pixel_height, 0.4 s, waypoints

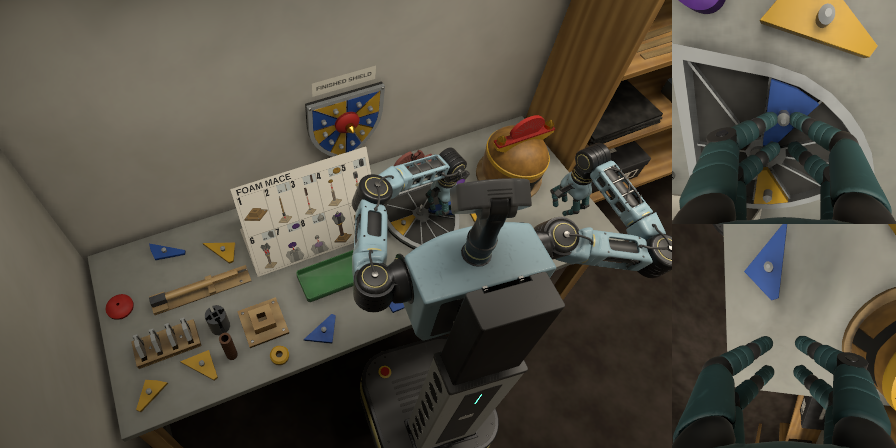R 694 1381 996, 0 100 0, -53 0 85, 22, tips 19 -19 131, 19 19 131, -19 18 131, -19 -19 131. L 331 1468 1053, 0 100 -1, 54 -1 -84, 11, tips 19 13 131, 19 -14 131, -19 -12 130, -19 12 131. Base. Camera 1515, 0 83 56, 100 0 0

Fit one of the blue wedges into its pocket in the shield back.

R564204134500499500501t500501500i500500500m500500500r500501500 L439208036501498500496t500499499i500502499m500500500r500500500 B500500500
